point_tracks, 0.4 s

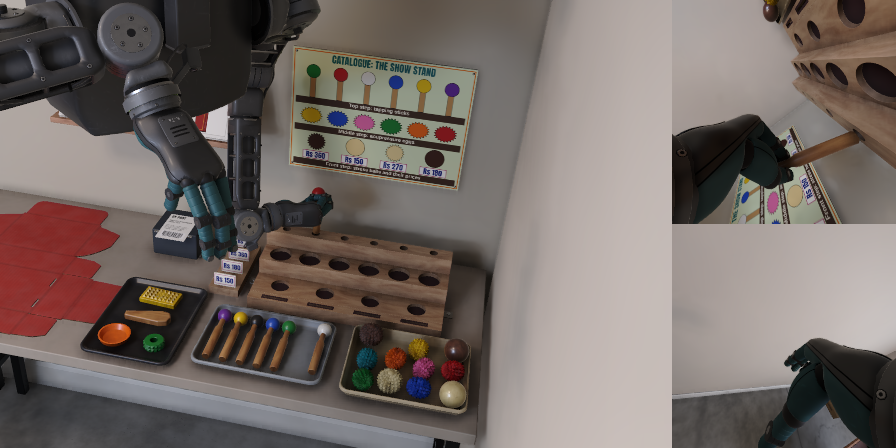R -165 -2 932, -7 85 53, 68 43 -60, 96, tips 15 -12 123, 21 106 124, 4 106 125, -13 107 122. L -41 -59 1874, 37 -51 78, -93 -24 28, 3, tips 15 -39 125, 22 -55 127, 4 -58 126, -10 -40 66. Base. Camera 1170, 7 -85 -53
0: (194.2, 130.4, 0.868)
1: (170.4, 201.5, 0.966)
2: (225.9, 243.0, 0.897)
3: (0.015, -0.012, 0.123)
4: (0.021, 0.106, 0.124)
5: (0.004, 0.106, 0.125)
6: (-0.013, 0.107, 0.122)
10: (298.1, 223.8, 1.780)
11: (313.8, 197.4, 1.877)
12: (322.5, 199.6, 1.871)
13: (0.015, -0.039, 0.125)
14: (0.022, -0.055, 0.127)
15: (0.004, -0.058, 0.126)
16: (-0.010, -0.040, 0.066)
base: (0.000, 0.000, 0.000)

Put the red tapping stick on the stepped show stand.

10: (296.1, 226.3, 1.781)
11: (312.3, 199.9, 1.877)
12: (320.2, 201.9, 1.872)
13: (0.015, -0.041, 0.124)
14: (0.022, -0.053, 0.127)
15: (0.004, -0.057, 0.126)
